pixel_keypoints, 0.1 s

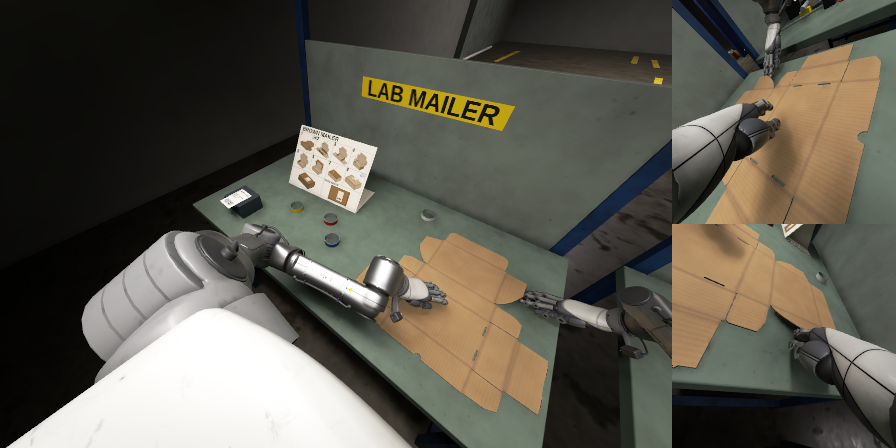R 664 321 682, 4 76 64, -43 -57 70, 38, tips 30 105 101, 28 152 109, 5 166 110, -19 156 105. L 223 258 680, 0 70 72, -98 15 -14, 41, tips 30 -102 104, 29 -154 105, 5 -165 111, -19 -154 108. Base. Camera 1566, 0 -70 -72

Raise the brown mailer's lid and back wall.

R741625500724666505707645496t500500500i500503496m500500500 L580601509563631510579626507t501497497i500500499m500499499r500498498 B500500500
